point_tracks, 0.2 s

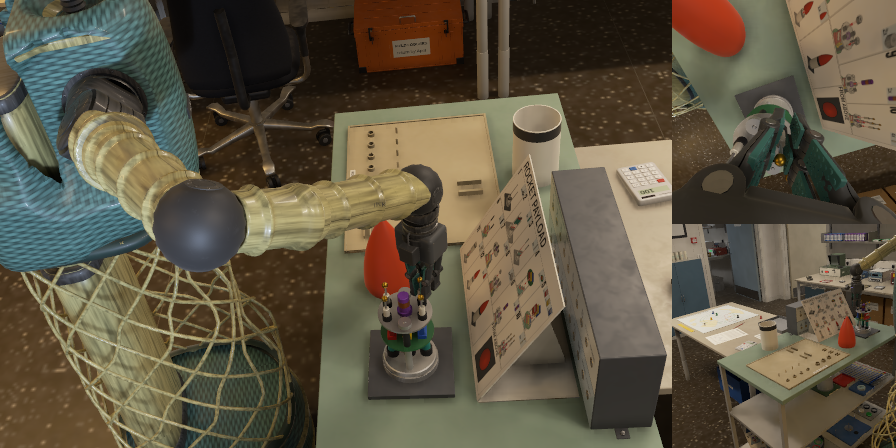R 167 112 1553, 13 74 66, 77 34 -53, 10. Base. Camera 1349, -13 -73 -67
0: (420.0, 236.1, 1.473)
1: (417.2, 279.5, 1.561)
2: (430.7, 285.6, 1.545)
base: (0.000, 0.000, 0.000)

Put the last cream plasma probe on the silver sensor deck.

0: (420.6, 239.1, 1.477)
1: (419.9, 283.1, 1.562)
2: (428.8, 287.2, 1.551)
